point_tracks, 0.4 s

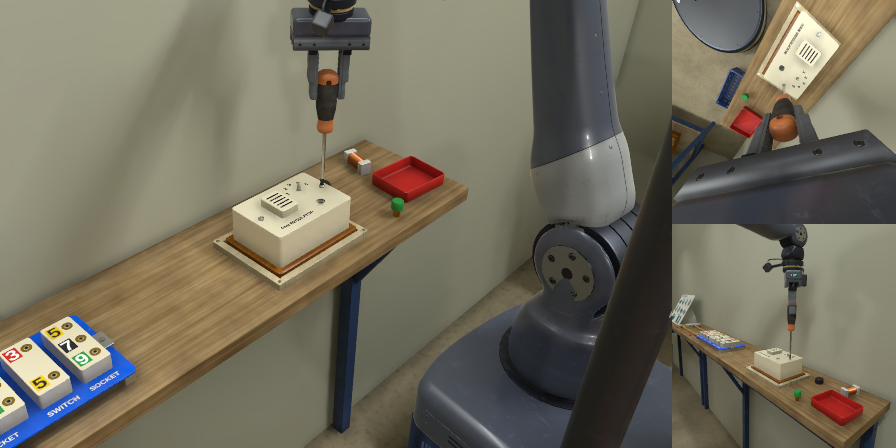R -14 -203 1110, -6 80 60, -99 5 -15, 31. Base. Camera 720, 4 -82 -57
0: (330.1, 12.0, 1.039)
1: (342.4, 88.6, 1.114)
2: (309.3, 89.2, 1.106)
base: (0.000, 0.000, 0.000)

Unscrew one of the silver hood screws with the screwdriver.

0: (332.0, 13.6, 1.043)
1: (332.5, 85.6, 1.129)
2: (320.6, 95.7, 1.098)
